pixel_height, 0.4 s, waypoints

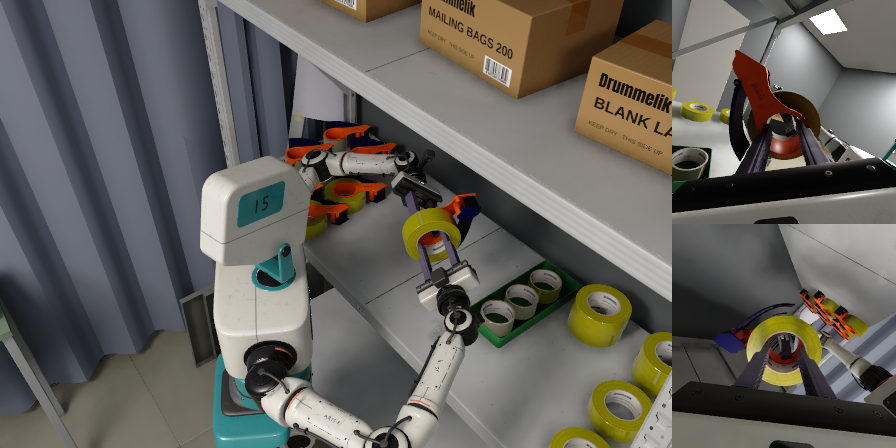R 199 1019 1085, -10 1 99, -81 57 -9, 51. L 193 1021 1142, 10 0 -99, -81 -58 -8, 44. Base. Camera 1301, -2 66 75, 100 3 0

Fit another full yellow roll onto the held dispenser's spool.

R433243282501500500493 L427228280500500499514 B500500500
